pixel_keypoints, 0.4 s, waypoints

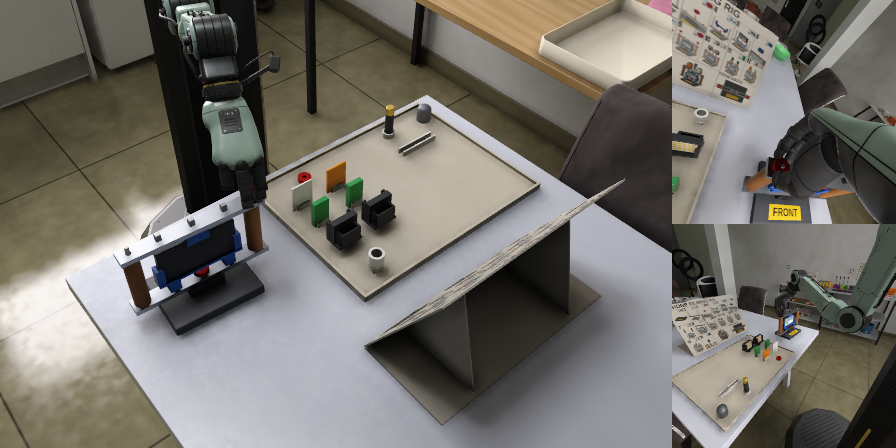R -150 -60 1213, 0 70 71, 25 69 -68, 18, tips 18 37 148, 31 72 150, 8 76 150, -13 52 68. Base. Camera 1778, 1 -70 -71

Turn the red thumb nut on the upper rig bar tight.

R407365500413439496414453504t506524492i498489496m499486494r500500500 B500500500
